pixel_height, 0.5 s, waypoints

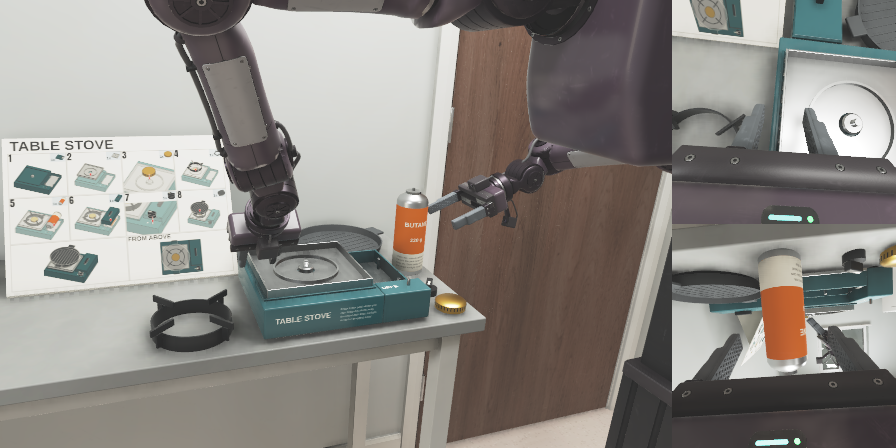R 250 357 1120, -87 38 -31, 33 0 -94, 96. L -124 375 889, -20 77 60, 94 -2 33, 43. Base. Camera 476, 1 33 95, 100 -4 0

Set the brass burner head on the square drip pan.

R444214119 L316246124482476485537 B500500500
